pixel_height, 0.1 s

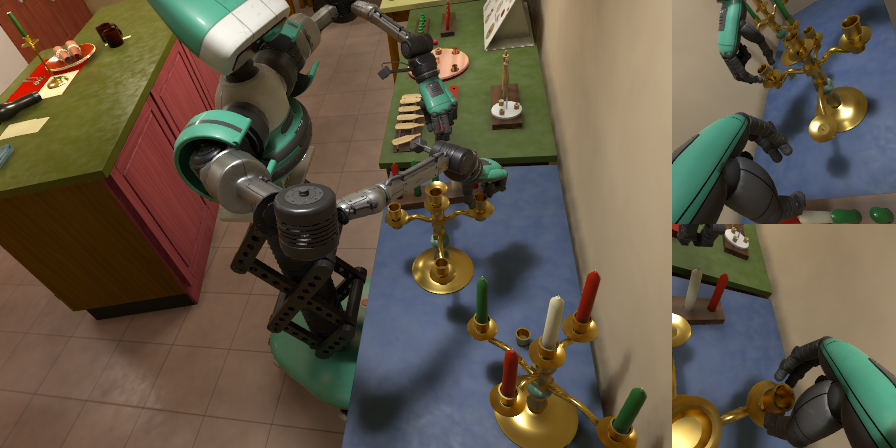R 164 767 784, 0 100 0, 75 0 66, 36, tips 15 21 125, 24 72 125, 6 72 125, -10 40 66, -22 39 58. L 103 748 1028, 0 100 1, -31 -1 95, 42, tips 16 -18 124, 23 -75 125, 6 -75 125, -10 -40 66, -21 -39 60. Base. Camera 1022, -15 70 70, 98 22 0

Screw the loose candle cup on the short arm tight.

R479196255500460500501t500499500i500500500m500500500r500500500l501500501 L435132274500500500500t500500500i500500500m500500500r500500500l500500500 B500500500
